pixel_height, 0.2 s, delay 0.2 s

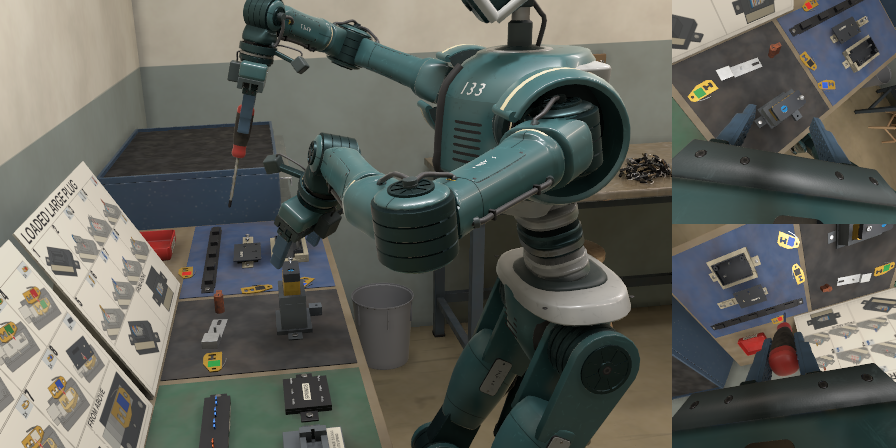R -183 245 1359, -25 97 -1, 5 0 -100, 29. L -81 404 1104, -33 83 46, 65 -15 74, 76. Base. Camera 554, -1 31 95, 100 4 0

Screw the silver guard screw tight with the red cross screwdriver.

R264132312509451481471 L292257143519551520500 B500500500
